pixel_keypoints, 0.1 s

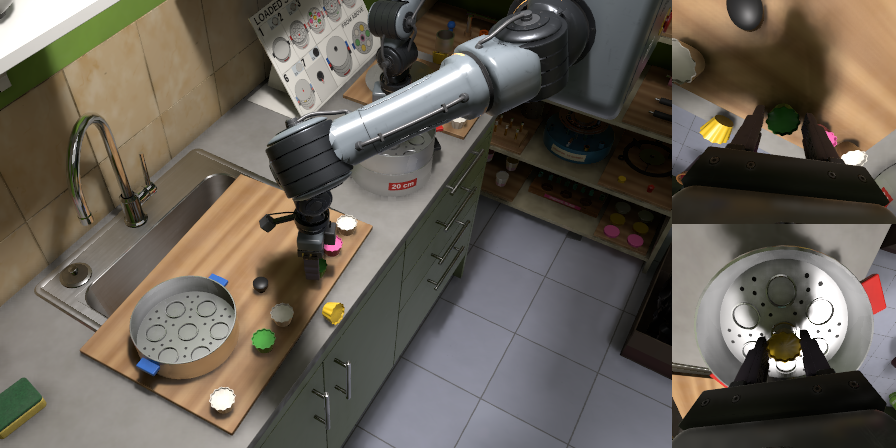R 132 -217 1565, 2 67 74, 99 11 -12, 44. L -45 81 1393, 1 67 74, 11 -74 66, 53. Base. Camera 1138, -1 -67 -74

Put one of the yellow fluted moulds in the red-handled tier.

R557306507543366506566369507 L475503504480540504475581504 B500500500
